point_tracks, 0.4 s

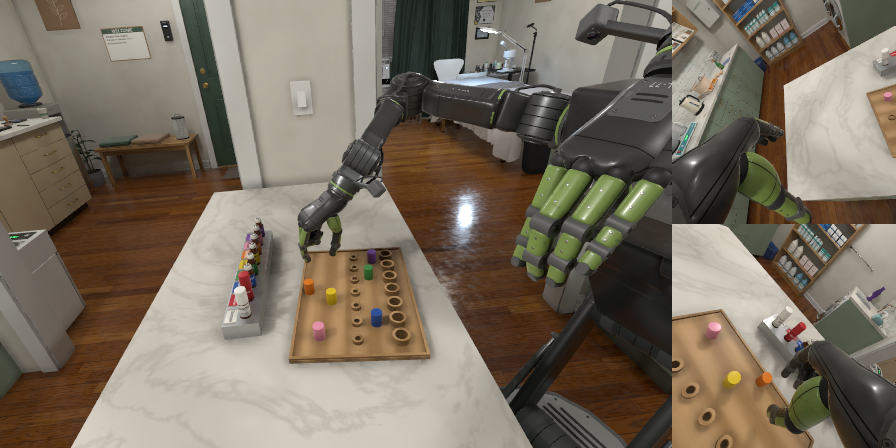R -34 65 758, 2 88 47, -92 20 -34, 26, tips 15 19 124, 15 75 126, 6 44 74, -10 40 65, -21 40 59. L 216 14 315, 7 88 48, 91 -25 33, 96, tips 15 12 123, 21 -106 124, 4 -106 125, -13 -107 122, -28 -104 102. Base. Camera 511, -6 -88 -48
0: (316.7, 202.8, 0.702)
1: (328.9, 250.5, 0.766)
2: (309.2, 255.3, 0.750)
3: (0.015, 0.019, 0.124)
4: (0.015, 0.075, 0.126)
5: (0.006, 0.044, 0.074)
6: (-0.010, 0.040, 0.065)
7: (-0.021, 0.040, 0.059)
10: (616.7, 99.8, 0.257)
11: (615.7, 222.7, 0.334)
12: (527.8, 256.7, 0.295)
13: (0.015, 0.012, 0.123)
14: (0.021, -0.106, 0.124)
15: (0.004, -0.106, 0.125)
16: (-0.013, -0.107, 0.122)
17: (-0.028, -0.104, 0.102)
base: (0.000, 0.000, 0.000)

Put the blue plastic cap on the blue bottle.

0: (351.9, 224.3, 0.640)
1: (361.1, 273.6, 0.706)
2: (343.2, 281.9, 0.683)
6: (-0.010, 0.040, 0.066)
7: (-0.021, 0.039, 0.059)
10: (617.1, 100.1, 0.257)
11: (616.0, 223.0, 0.334)
12: (528.0, 257.1, 0.295)
